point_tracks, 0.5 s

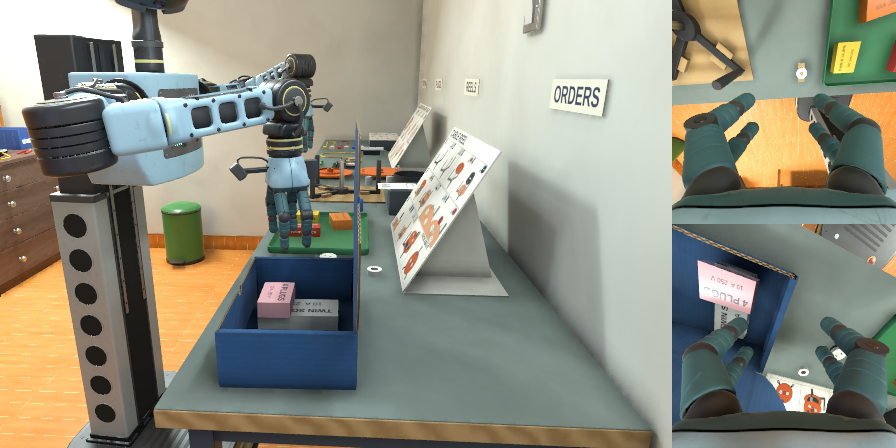R -81 14 821, 2 96 29, -32 -27 91, 75, tips 19 -45 131, 19 46 131, -19 46 131, -19 -45 131. L -101 -229 1389, -1 96 30, -13 29 -95, 59, tips 19 38 131, 19 -38 131, -19 -38 131, -19 38 131. Base. Camera 379, 1 -96 -29
0: (284.7, 162.2, 0.786)
1: (294.7, 239.5, 0.778)
2: (282.2, 223.6, 0.864)
3: (0.019, -0.045, 0.131)
4: (0.019, 0.046, 0.131)
5: (-0.019, 0.046, 0.131)
6: (-0.019, -0.045, 0.131)
10: (299.9, 102.4, 1.353)
11: (297.6, 146.5, 1.351)
12: (303.2, 142.8, 1.427)
13: (0.019, 0.038, 0.131)
14: (0.019, -0.038, 0.131)
15: (-0.019, -0.038, 0.131)
16: (-0.019, 0.038, 0.131)
base: (0.000, 0.000, 0.000)

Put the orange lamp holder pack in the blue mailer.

0: (304.6, 146.7, 0.930)
1: (322.4, 208.4, 0.946)
2: (293.8, 201.9, 0.994)
3: (0.019, -0.039, 0.131)
4: (0.019, 0.035, 0.131)
5: (-0.019, 0.035, 0.131)
6: (-0.019, -0.034, 0.131)
10: (299.9, 102.4, 1.354)
11: (297.7, 146.5, 1.351)
12: (303.2, 142.8, 1.427)
